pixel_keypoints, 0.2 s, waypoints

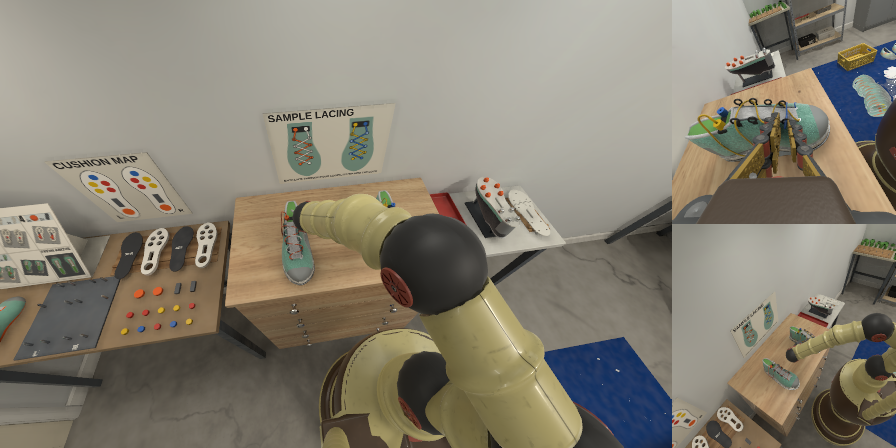R 151 37 805, 80 20 56, 3 93 -36, 12. Camera 1728, 1 -58 -82

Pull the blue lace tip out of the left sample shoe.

R520506505547510504548524504
